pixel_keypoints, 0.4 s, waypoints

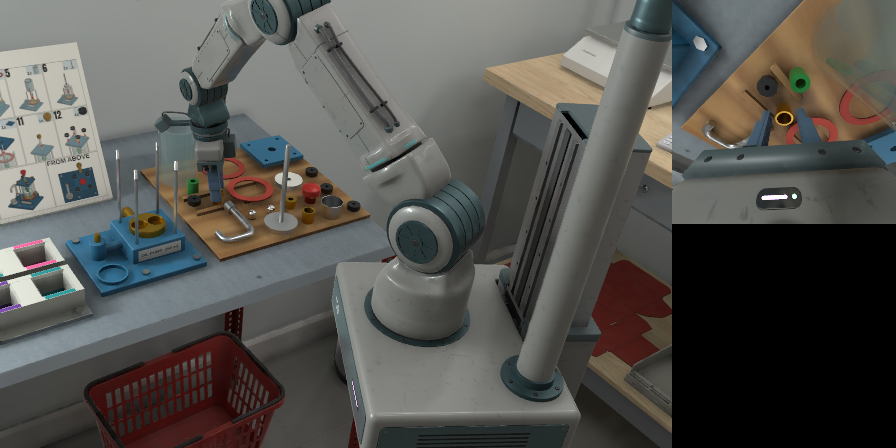R -231 -67 1626, 3 83 56, -2 -56 83, 36. Base. Camera 1750, 12 -83 -55

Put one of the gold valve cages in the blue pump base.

R374366500380456504382439496 B500500500
